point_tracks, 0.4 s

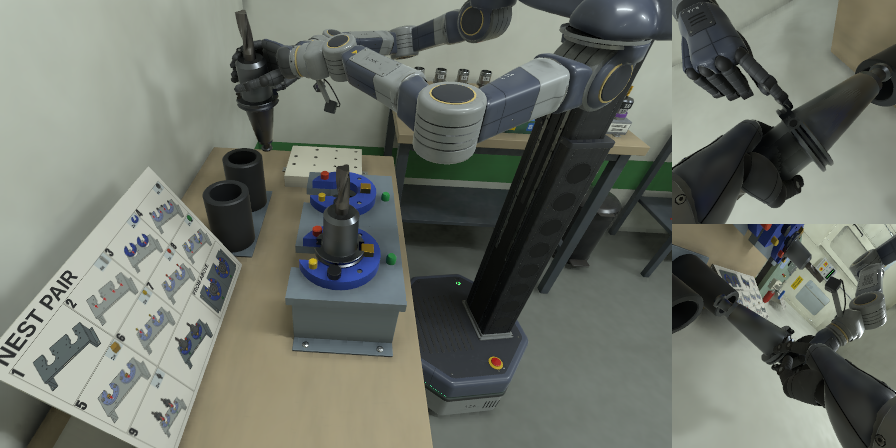R -175 -375 899, -95 14 -27, 30 65 -70, 0, tips 33 78 95, 50 103 121, 5 40 63, -10 38 59, -22 37 55. L -211 -309 804, -94 34 -9, 29 60 -74, 32, tips 23 -19 123, 22 -78 126, 5 -54 121, -14 -55 116, -29 -46 106. Base. Camera 656, 3 -77 -64
0: (310.5, 65.7, 0.932)
1: (261.4, 65.3, 0.906)
2: (262.7, 68.2, 0.892)
3: (0.033, 0.078, 0.095)
4: (0.050, 0.103, 0.121)
5: (0.005, 0.040, 0.063)
6: (-0.010, 0.038, 0.059)
7: (-0.022, 0.037, 0.055)
10: (289.7, 62.0, 0.814)
11: (238.0, 83.0, 0.784)
12: (235.7, 75.3, 0.823)
13: (0.023, -0.019, 0.123)
14: (0.022, -0.078, 0.126)
15: (0.005, -0.054, 0.121)
16: (-0.014, -0.055, 0.116)
17: (-0.029, -0.046, 0.106)
base: (0.000, 0.000, 0.000)

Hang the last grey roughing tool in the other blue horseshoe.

0: (311.4, 63.0, 0.926)
1: (262.0, 62.1, 0.901)
2: (263.2, 64.7, 0.886)
3: (0.032, 0.078, 0.095)
4: (0.011, 0.098, 0.124)
5: (0.005, 0.041, 0.063)
6: (-0.010, 0.037, 0.058)
10: (292.0, 59.0, 0.812)
11: (239.9, 78.9, 0.787)
12: (238.3, 73.9, 0.816)
13: (0.015, -0.051, 0.115)
14: (0.021, -0.062, 0.125)
15: (0.005, -0.047, 0.117)
16: (-0.013, -0.053, 0.114)
17: (-0.024, -0.045, 0.105)
base: (-0.098, 0.049, 0.030)
